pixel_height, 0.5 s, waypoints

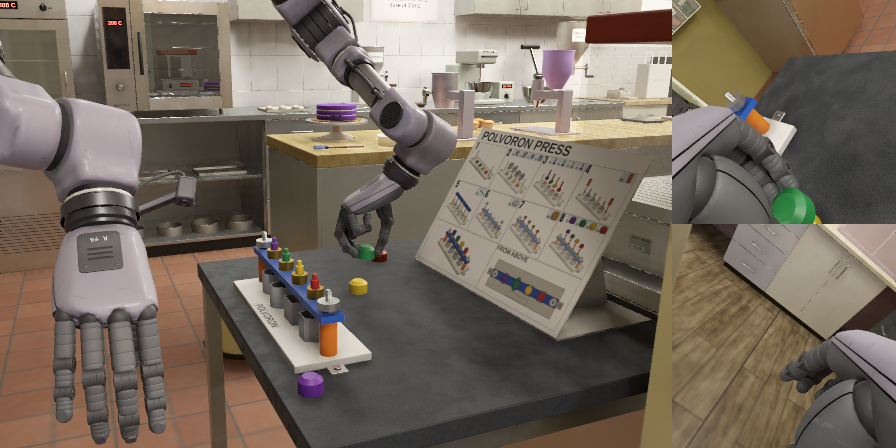R -171 273 495, 0 100 0, 36 0 -93, 96, tips 15 -12 123, 26 105 124, 5 106 125, -16 106 122, -40 102 103. L 51 323 1067, 1 100 0, 99 -1 -15, 24, tips 15 -26 124, 22 -65 125, 5 -64 125, -12 -42 57, -28 -39 51. Base. Camera 397, 0 25 97, 100 0 0

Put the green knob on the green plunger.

R135385124 L318226129500500501485t502478493i499512497m500509496r500499499l500499500 B500500500
